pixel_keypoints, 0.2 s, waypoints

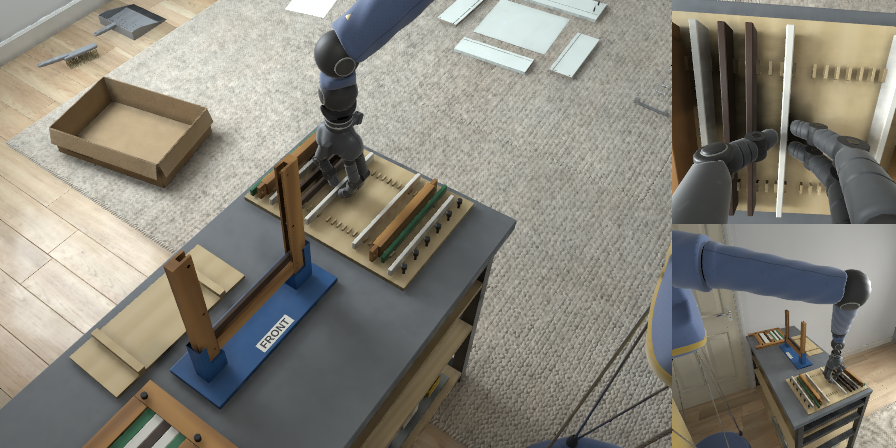R 11 -94 1590, 2 65 76, 80 45 -40, 13, tips 0 -19 176, 15 17 178, -15 16 178. Base. Camera 1189, -2 -65 -76

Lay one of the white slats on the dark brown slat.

R503380500499434499508441501t500504501i500495500m500494500 B500500500
